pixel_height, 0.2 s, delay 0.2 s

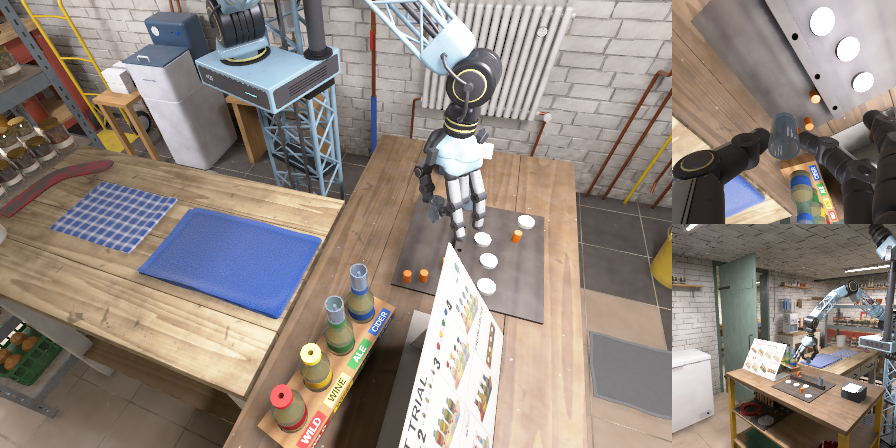R 179 592 589, -13 99 -8, 53 0 -85, 28, tips 0 -26 175, 30 95 176, 0 25 177, -30 103 174. Base. Camera 776, -6 74 67, 100 8 0

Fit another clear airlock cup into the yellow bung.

R399206219500500501485t500513496i500500500m500480492r500505496 B500500500
